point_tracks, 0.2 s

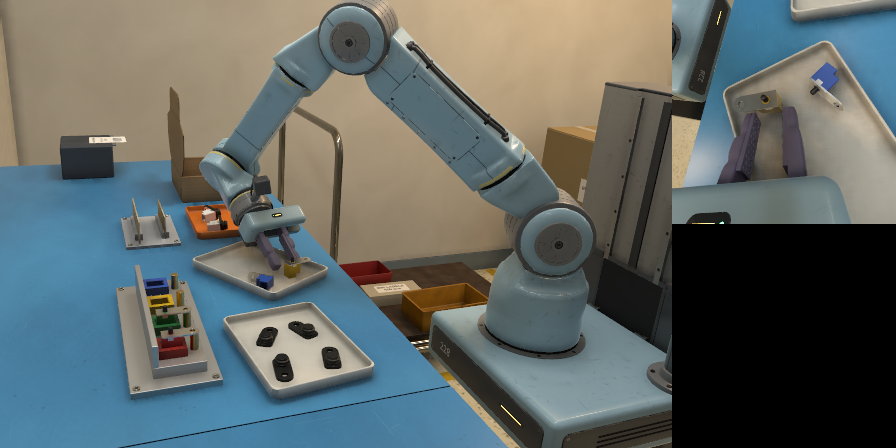R -92 58 1002, 45 79 -42, -80 16 -57, 25. Camera 419, 5 -94 -34
0: (246.0, 200.6, 1.052)
1: (288.4, 257.3, 1.015)
2: (263.7, 262.8, 0.989)

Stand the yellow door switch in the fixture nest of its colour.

0: (243.9, 188.9, 1.050)
1: (285.1, 247.7, 1.019)
2: (263.2, 251.9, 0.992)
